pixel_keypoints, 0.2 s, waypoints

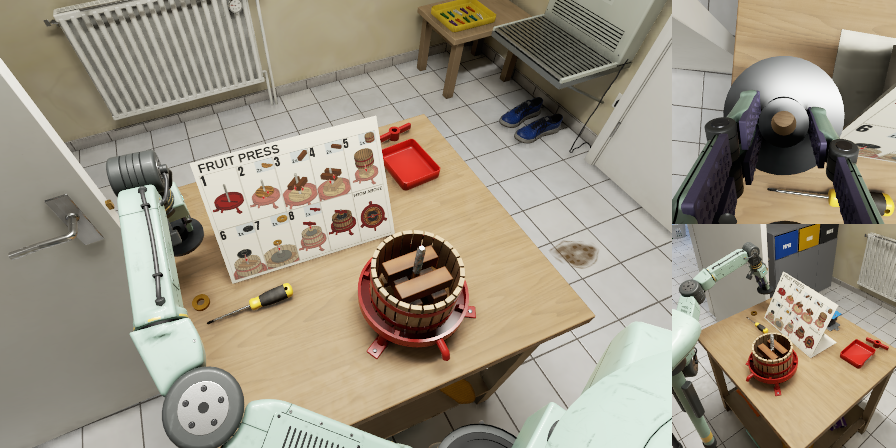R -337 11 863, -12 36 93, 88 -39 26, 35. Base. Camera 857, -4 -60 -80

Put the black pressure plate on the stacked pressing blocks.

R331485430338525442360513438 B500500500
